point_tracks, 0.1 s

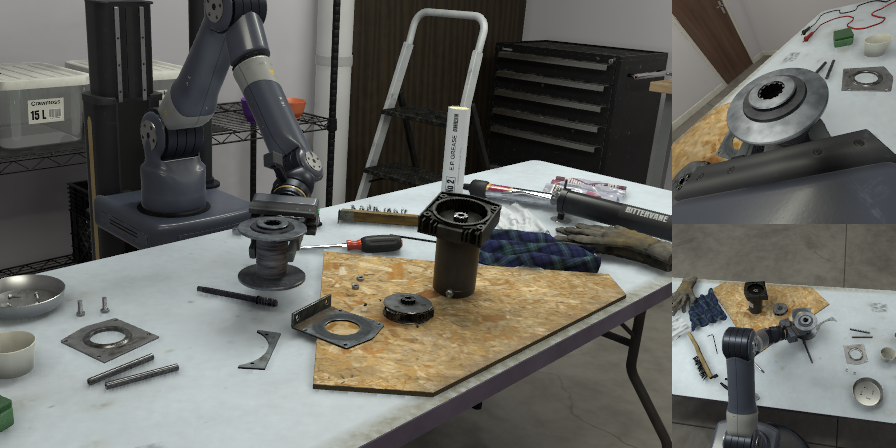R -101 43 1201, -15 62 -77, -99 -9 13, 49. Camera 1266, 4 -95 -31
0: (286.7, 204.4, 1.293)
1: (292.8, 252.0, 1.196)
2: (250.1, 248.0, 1.205)

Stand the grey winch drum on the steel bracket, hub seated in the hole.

0: (302.2, 209.8, 1.269)
1: (317.7, 257.7, 1.176)
2: (279.5, 256.4, 1.175)
